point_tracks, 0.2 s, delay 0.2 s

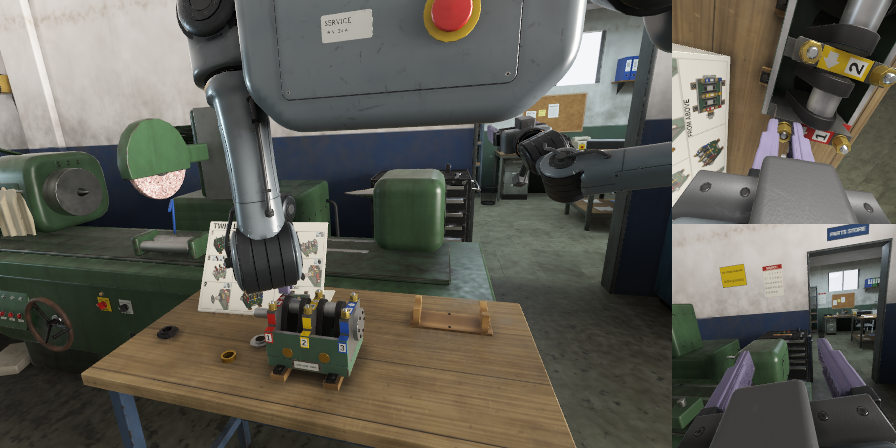R 431 -235 870, 11 -46 88, 98 -10 -18, 80. L -130 161 907, 5 96 28, -18 28 -94, 16. Base. Camera 1370, -5 -96 -28
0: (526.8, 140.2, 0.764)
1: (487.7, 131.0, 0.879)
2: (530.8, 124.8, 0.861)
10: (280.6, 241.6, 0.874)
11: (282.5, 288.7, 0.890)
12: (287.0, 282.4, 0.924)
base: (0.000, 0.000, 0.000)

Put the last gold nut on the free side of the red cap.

0: (526.9, 140.1, 0.764)
1: (487.8, 131.0, 0.879)
2: (530.9, 124.8, 0.861)
10: (280.6, 241.5, 0.874)
11: (281.5, 290.0, 0.883)
12: (287.9, 281.1, 0.931)
